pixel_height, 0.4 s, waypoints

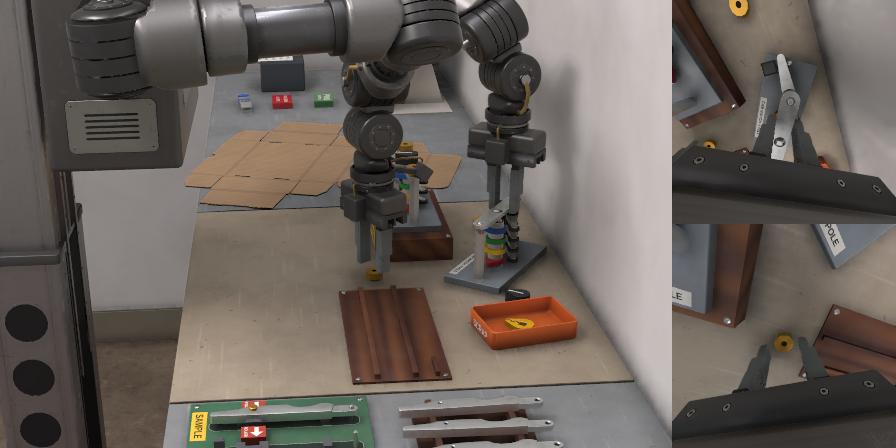R 46 697 1599, 0 100 0, 57 0 -82, 40. L 253 623 1643, 0 100 0, 85 0 -53, 23. Base. Camera 730, -1 37 93, 100 2 0

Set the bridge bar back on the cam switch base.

R373259034 L503208097500500500490 B500500500
